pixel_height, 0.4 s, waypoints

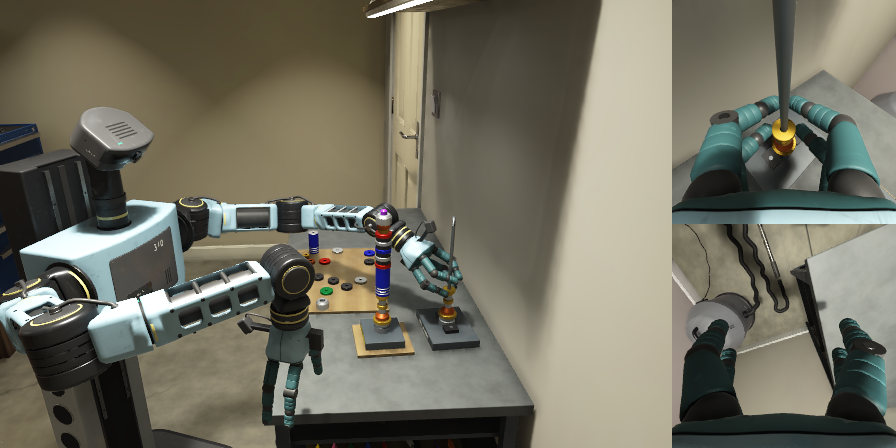R -81 550 658, 0 100 0, 31 0 95, 112, tips 19 -66 131, 19 66 131, -19 66 131, -19 -66 131. L 248 529 978, 68 50 -53, -62 1 -79, 5, tips 19 11 130, 19 -10 129, -19 -20 131, -19 20 131. Base. Camera 658, -1 36 93, 100 2 0

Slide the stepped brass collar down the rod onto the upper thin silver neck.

R293389108 L450282130500500500533t500515501i500482502m500493499r500508500 B500500500
